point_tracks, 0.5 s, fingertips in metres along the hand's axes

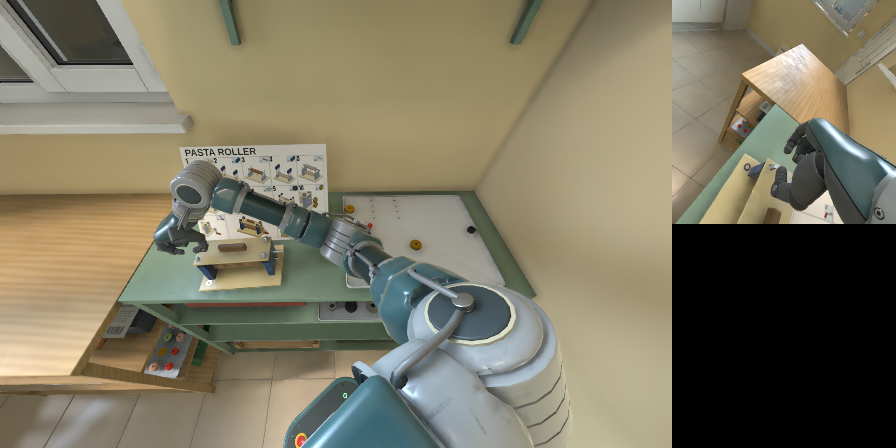R -362 72 560, 2 66 75, -99 9 -6, 11, tips 17 29 107, 18 65 108, 6 44 74, -10 41 66, -21 39 59. Base. Head -39 50. Camera 618, 0 -64 -77
0: (161.2, 219.8, 0.470)
1: (196.5, 251.2, 0.561)
2: (183.8, 252.5, 0.559)
3 thumb: (0.017, 0.029, 0.107)
4 index: (0.018, 0.065, 0.108)
5 middle: (0.006, 0.044, 0.074)
6 ring: (-0.010, 0.041, 0.066)
7 little: (-0.021, 0.039, 0.059)
base: (0.000, 0.000, 0.000)
head: (-0.680, 0.874)

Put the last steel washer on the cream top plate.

0: (141.3, 214.2, 0.434)
1: (183.0, 247.5, 0.527)
2: (168.7, 251.1, 0.521)
3 thumb: (0.018, 0.029, 0.107)
7 little: (-0.021, 0.040, 0.059)
